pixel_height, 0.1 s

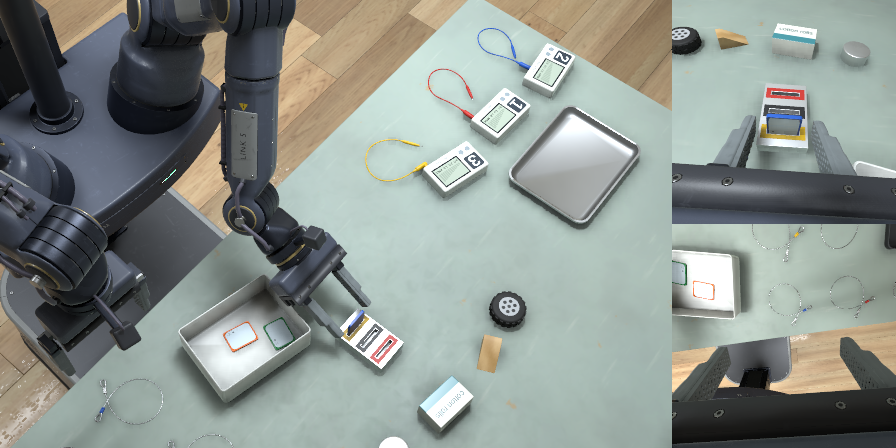R -254 1051 446, 0 100 0, -68 0 -73, 110. L 61 1247 563, 66 55 -51, -63 3 -78, 55. Camera 1292, 3 87 50, 100 -3 0

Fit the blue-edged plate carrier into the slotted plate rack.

R103332241500500500500 L348314045500500500500
